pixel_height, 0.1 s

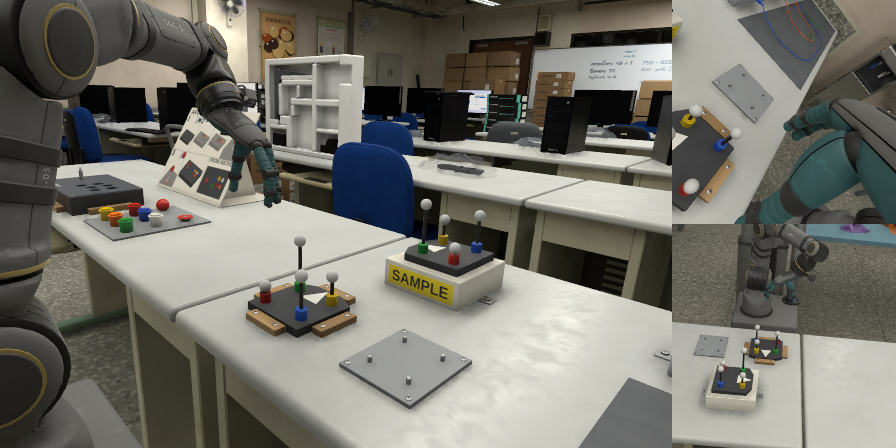R -114 134 628, 0 100 0, 69 0 -73, 81, tips 13 -10 103, 18 89 104, 4 90 106. Base. Camera 326, 1 28 96, 100 -2 0

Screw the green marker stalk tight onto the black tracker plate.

done
